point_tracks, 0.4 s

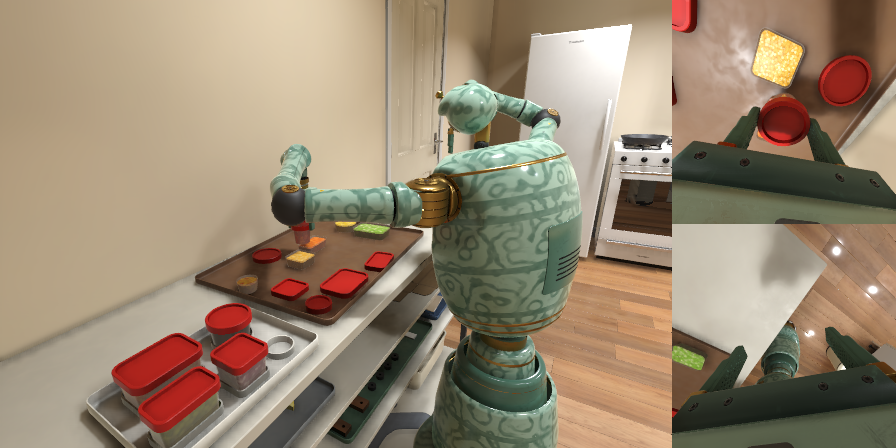R 505 -293 1428, 4 94 33, 97 -11 19, 110. L -110 3 1158, 5 94 34, -91 -10 40, 65. Base. Camera 484, -5 -94 -33
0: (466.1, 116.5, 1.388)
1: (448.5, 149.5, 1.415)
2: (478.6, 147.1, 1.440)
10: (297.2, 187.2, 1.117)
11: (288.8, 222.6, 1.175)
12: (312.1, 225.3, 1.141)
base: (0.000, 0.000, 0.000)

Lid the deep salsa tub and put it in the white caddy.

0: (466.2, 116.5, 1.388)
1: (448.6, 149.5, 1.415)
2: (478.6, 147.1, 1.440)
10: (293.4, 195.4, 1.023)
11: (285.6, 234.1, 1.076)
12: (308.7, 236.3, 1.050)
